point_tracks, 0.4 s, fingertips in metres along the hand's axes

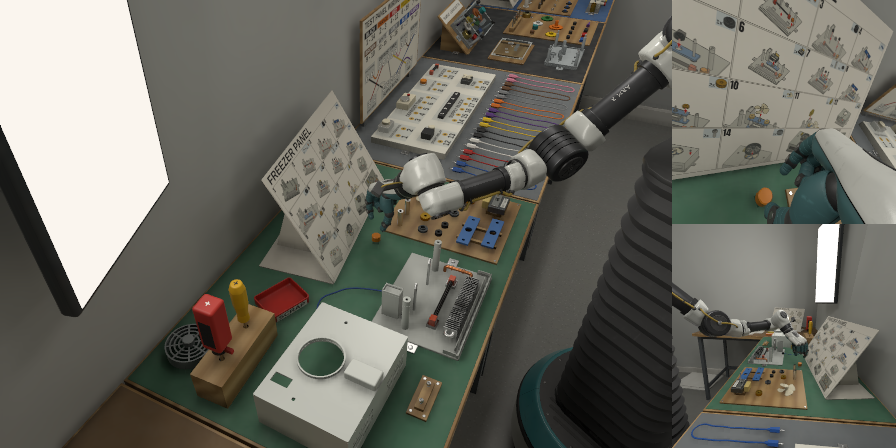R 100 -9 1342, -9 79 61, -52 -56 64, 21, tips 15 21 124, 15 72 125, 6 43 74, -10 40 66, -21 39 60. Base. Camera 927, -3 -76 -64
0: (383.6, 177.8, 1.269)
1: (381.1, 224.1, 1.329)
2: (371.5, 214.6, 1.355)
3 thumb: (0.015, 0.021, 0.124)
4 index: (0.015, 0.072, 0.125)
5 middle: (0.006, 0.043, 0.074)
6 ring: (-0.010, 0.040, 0.066)
7 little: (-0.021, 0.039, 0.060)
base: (0.000, 0.000, 0.000)

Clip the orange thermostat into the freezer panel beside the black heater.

0: (382.7, 180.5, 1.277)
1: (380.4, 227.2, 1.333)
2: (371.2, 218.0, 1.361)
3 thumb: (0.016, 0.021, 0.124)
5 middle: (0.006, 0.043, 0.075)
6 ring: (-0.010, 0.041, 0.066)
7 little: (-0.021, 0.039, 0.059)
